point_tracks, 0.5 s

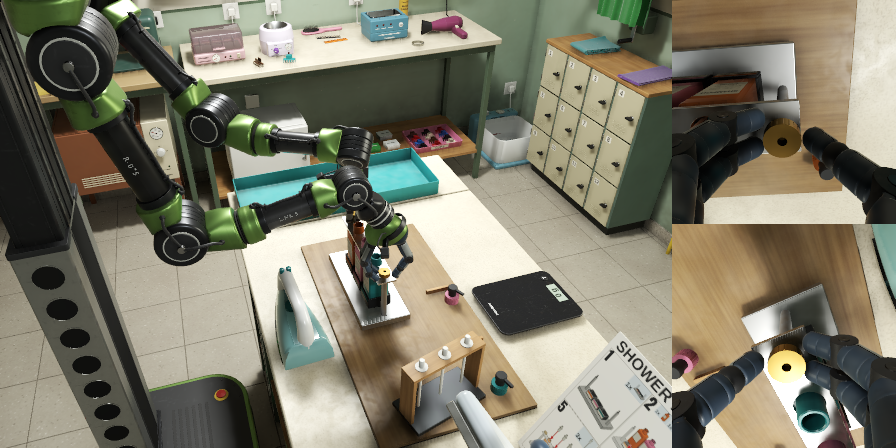R 110 106 1264, 4 80 60, -100 2 4, 28, tips 0 -23 146, 12 22 147, -12 22 147. L 40 -30 1453, 3 80 59, -13 -59 80, 27, tips 0 22 145, 12 -22 147, -12 -22 147. Base. Camera 1006, -3 -80 -59
0: (385.4, 227.7, 1.192)
1: (395.1, 270.6, 1.263)
2: (373.7, 270.9, 1.265)
3: (0.000, -0.023, 0.146)
4: (0.012, 0.022, 0.147)
5: (-0.012, 0.022, 0.147)
10: (350.1, 171.0, 1.381)
11: (349.3, 206.1, 1.471)
12: (352.0, 216.6, 1.434)
13: (0.000, 0.022, 0.145)
14: (0.012, -0.022, 0.147)
15: (-0.012, -0.022, 0.147)
base: (0.000, 0.000, 0.000)

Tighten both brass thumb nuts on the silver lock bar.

0: (385.0, 227.6, 1.193)
1: (389.3, 270.8, 1.264)
2: (378.6, 270.4, 1.266)
3: (0.000, -0.017, 0.146)
4: (0.012, 0.012, 0.147)
5: (-0.012, 0.016, 0.147)
10: (349.8, 170.9, 1.381)
11: (350.3, 208.6, 1.462)
12: (351.1, 214.1, 1.442)
13: (0.000, 0.020, 0.145)
14: (0.012, -0.012, 0.147)
15: (-0.012, -0.011, 0.147)
